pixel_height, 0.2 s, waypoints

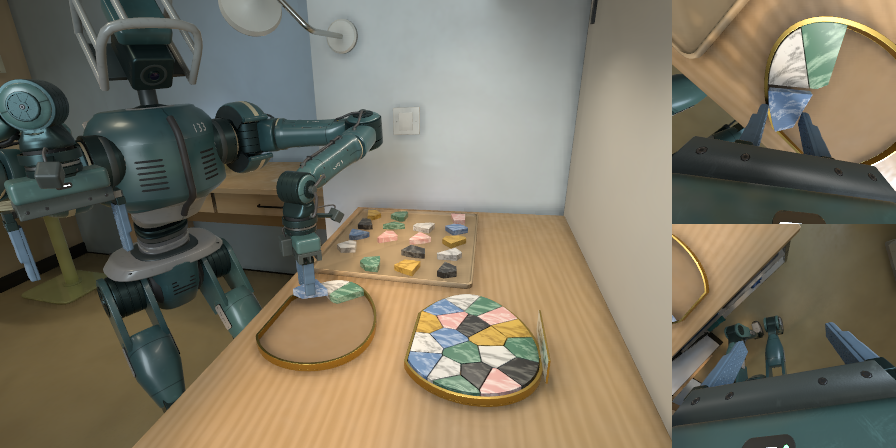R -381 215 524, 0 100 0, -71 0 -70, 110. L -91 402 742, -1 100 0, 33 0 -94, 43. Base. Camera 444, -2 35 94, 100 7 0

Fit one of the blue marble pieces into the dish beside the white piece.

R082255229 L307287030500500499496 B500501501
